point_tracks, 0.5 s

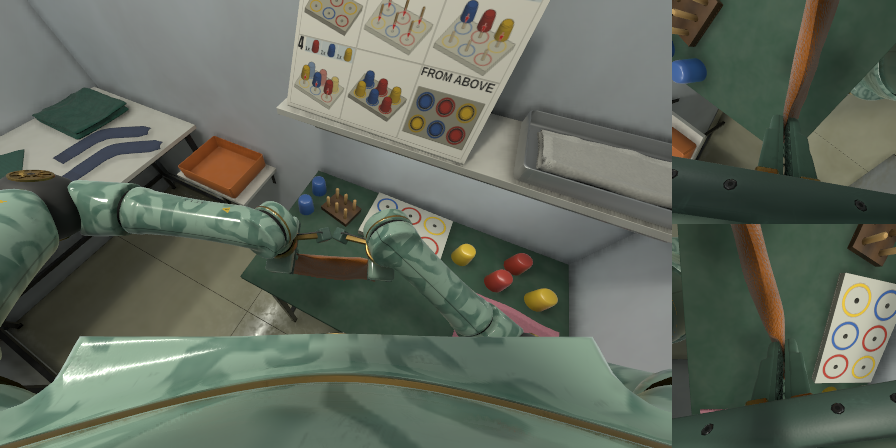R 93 87 580, 3 31 95, 8 -95 31, 4. L -103 72 589, 3 30 95, -10 95 -30, 4. Base. Head 0 58. Camera 747, 0 -53 -85
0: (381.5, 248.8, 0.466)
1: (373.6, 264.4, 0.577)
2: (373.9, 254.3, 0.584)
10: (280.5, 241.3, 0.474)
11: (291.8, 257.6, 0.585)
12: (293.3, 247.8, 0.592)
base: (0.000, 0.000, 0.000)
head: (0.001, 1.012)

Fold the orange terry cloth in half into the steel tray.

0: (381.7, 248.9, 0.466)
1: (373.8, 263.9, 0.577)
2: (374.0, 254.8, 0.584)
10: (280.6, 241.4, 0.474)
11: (292.0, 257.2, 0.585)
12: (293.3, 248.1, 0.592)
base: (0.000, -0.009, -0.135)
